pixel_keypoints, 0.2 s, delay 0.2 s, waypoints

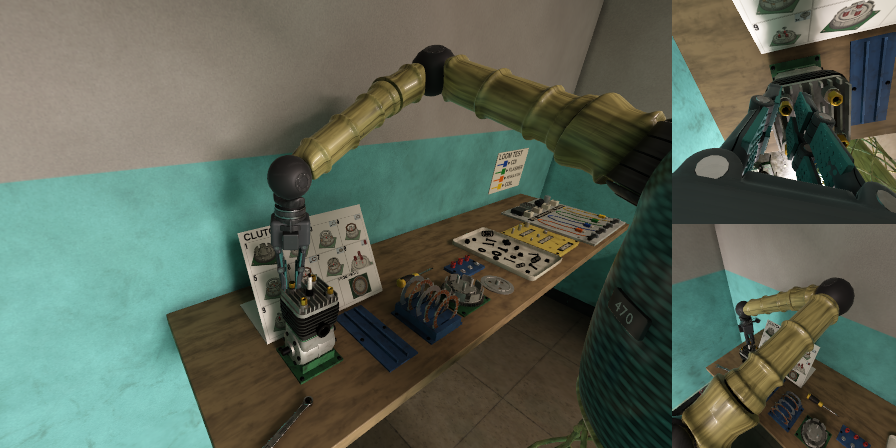R -102 118 717, -5 91 42, 99 -2 15, 18. Base. Camera 642, 4 -91 -41

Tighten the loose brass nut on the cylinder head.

R454505500449581484460571515 B500500500
